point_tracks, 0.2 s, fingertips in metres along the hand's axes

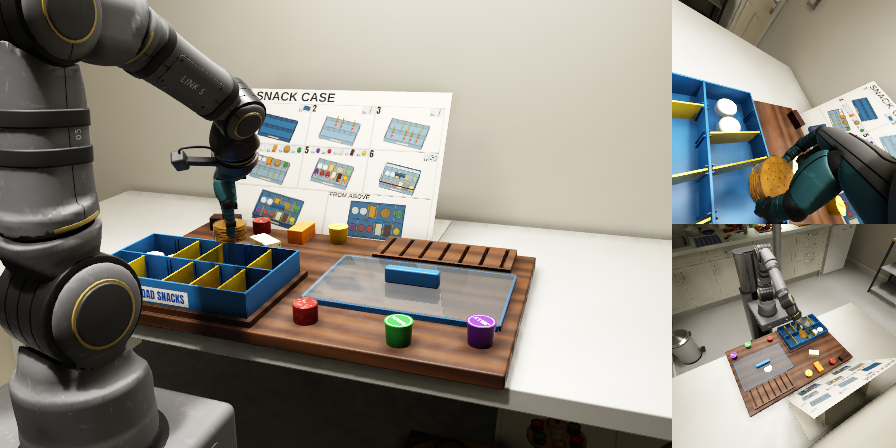R -163 0 977, 2 95 31, -24 -30 92, 31, tips 13 9 104, 12 66 105, 6 38 53. Base. Camera 406, -2 -95 -31
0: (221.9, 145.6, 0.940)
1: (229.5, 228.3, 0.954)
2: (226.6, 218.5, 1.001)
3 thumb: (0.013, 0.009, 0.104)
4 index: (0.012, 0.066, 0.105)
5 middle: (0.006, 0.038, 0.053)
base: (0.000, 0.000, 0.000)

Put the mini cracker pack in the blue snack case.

0: (224.7, 154.0, 0.930)
1: (231.7, 235.9, 0.950)
2: (229.6, 228.9, 0.983)
3 thumb: (0.013, 0.020, 0.104)
4 index: (0.014, 0.055, 0.104)
